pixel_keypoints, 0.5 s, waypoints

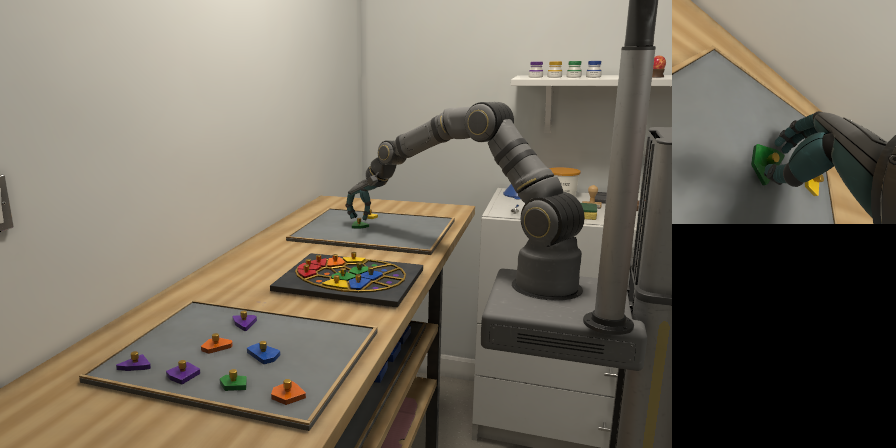R 66 -25 1763, 2 96 28, -76 -17 63, 27, tips 13 20 104, 20 59 105, 5 59 105. Base. Camera 512, -2 -96 -28

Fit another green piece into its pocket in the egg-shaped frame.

R522429502526492504518490499t500507500i500491500m500491500
